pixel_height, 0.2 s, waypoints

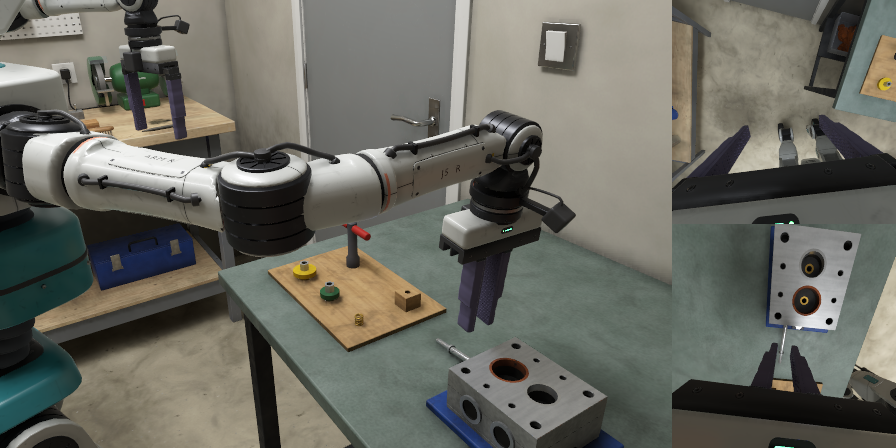R 181 441 645, -5 100 8, -88 -1 -48, 24. L -380 280 1135, 0 100 0, 78 0 -62, 128. Camera 535, -1 41 91, 100 3 0

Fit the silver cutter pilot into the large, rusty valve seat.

R475335062500499500500 L159127254
